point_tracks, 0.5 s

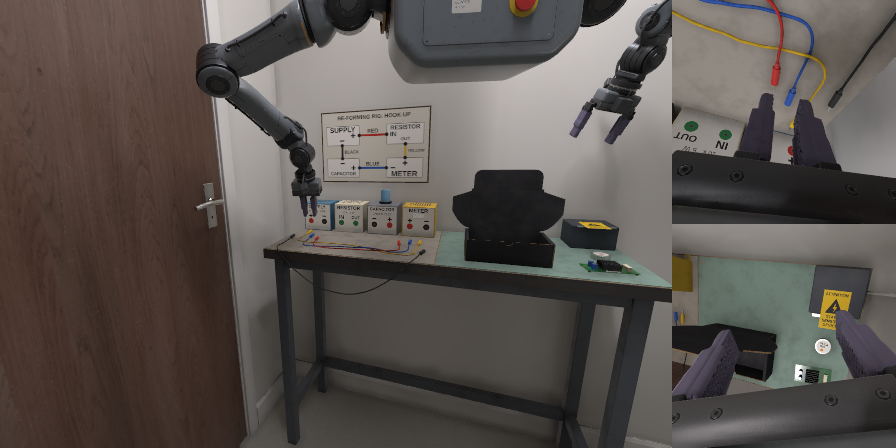R 753 -259 937, -15 80 58, 98 19 -2, 94. L -92 -42 1136, 8 86 50, -98 -1 17, 22. Base. Camera 324, -3 -97 -22
0: (618.7, 92.1, 0.868)
1: (572.5, 131.0, 0.938)
2: (611.1, 138.3, 0.936)
10: (305.0, 179.7, 1.076)
11: (303.4, 211.0, 1.140)
12: (315.0, 211.1, 1.133)
base: (0.000, 0.000, 0.000)

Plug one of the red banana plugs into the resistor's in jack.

0: (618.8, 92.1, 0.868)
1: (572.5, 131.0, 0.938)
2: (611.1, 138.3, 0.936)
10: (312.0, 201.2, 1.126)
11: (309.8, 230.7, 1.186)
12: (321.0, 230.8, 1.179)
